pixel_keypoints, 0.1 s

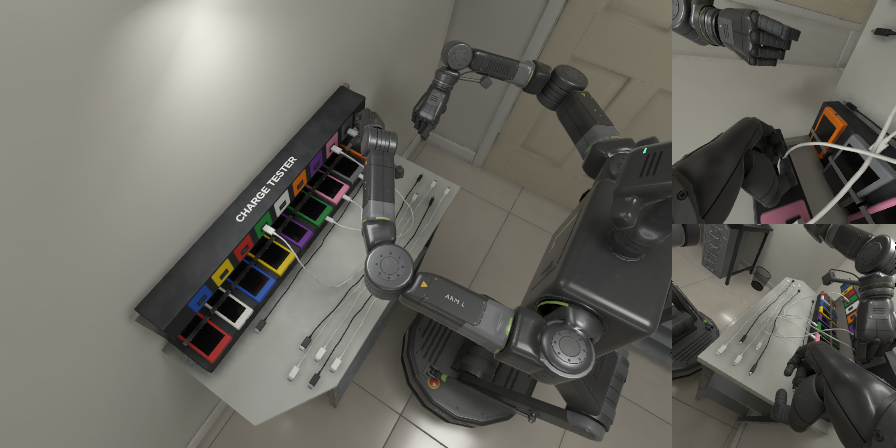R 273 -268 1177, 1 47 88, -56 73 -39, 10, tips 18 29 106, 18 65 108, 6 43 74, -10 41 66, -21 39 60. L 55 -249 1119, -57 -1 82, -56 73 -39, 0, tips 19 -37 105, 20 -54 107, 6 -44 69, -10 -40 61, -21 -40 55. Base. Camera 1049, -1 -48 -88

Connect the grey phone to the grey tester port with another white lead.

R599318500594357502587369499t500499500i500500500m500501499r500500500l501500499 L543352501512370499517360502t499495499i500504499m500500497r500500497l500500499 B500500500
